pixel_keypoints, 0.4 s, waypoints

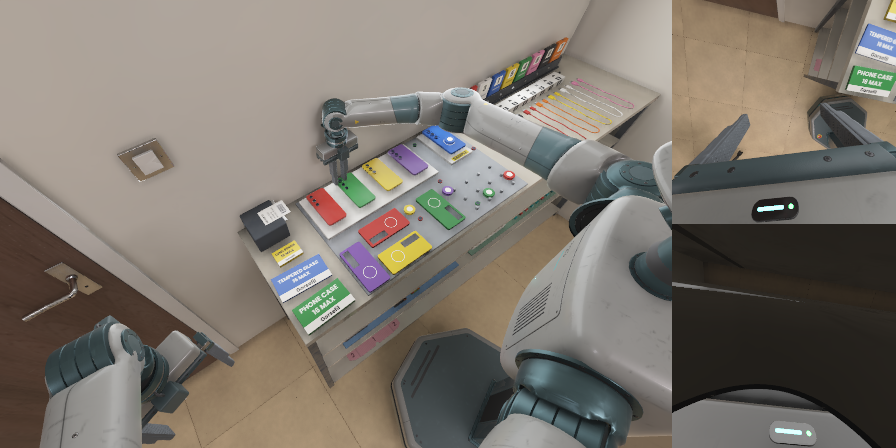R 13 -158 1096, 6 57 82, 82 -49 28, 26. L -244 301 558, 6 57 82, 58 -69 43, 128. Base. Camera 866, -6 -57 -82

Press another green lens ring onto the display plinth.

R508380493503425494514417494 L328735502393697501328812501 B500500500
